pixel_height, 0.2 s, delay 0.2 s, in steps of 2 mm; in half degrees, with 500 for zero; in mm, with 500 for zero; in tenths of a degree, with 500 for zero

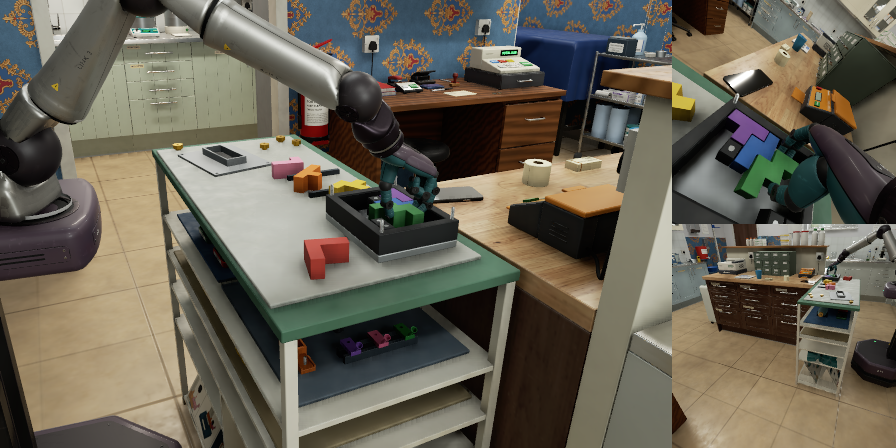R 126 370 931, -2 100 4, 90 0 43, 42, tips 15 18 124, 24 75 125, 7 75 125, -10 43 56, -22 41 51. Base. Camera 1294, 1 40 92, 100 -2 0

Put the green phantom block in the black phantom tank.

R403209461500500500513t500492500i500507501m499507500r500499502l500499502 B500500500
